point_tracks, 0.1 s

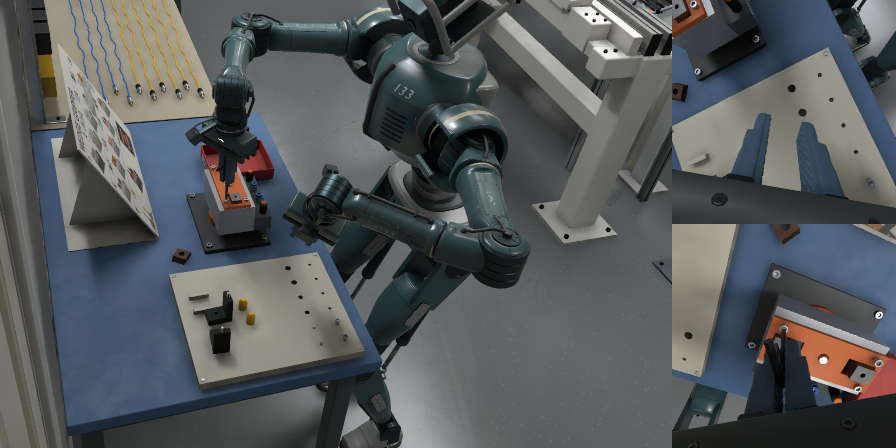R -229 -99 1601, -13 75 64, -80 -46 38, 5. L -65 23 1503, -28 34 89, 86 50 8, 24. Base. Camera 1155, 13 -75 -65
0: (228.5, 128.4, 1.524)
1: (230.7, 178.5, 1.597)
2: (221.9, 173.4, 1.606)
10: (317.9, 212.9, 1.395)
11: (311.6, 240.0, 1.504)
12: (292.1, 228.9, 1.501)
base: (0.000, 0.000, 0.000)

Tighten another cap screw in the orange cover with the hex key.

0: (228.6, 128.4, 1.524)
1: (229.9, 178.0, 1.598)
2: (222.7, 173.9, 1.605)
10: (317.9, 212.9, 1.395)
11: (311.5, 240.1, 1.504)
12: (292.1, 228.9, 1.501)
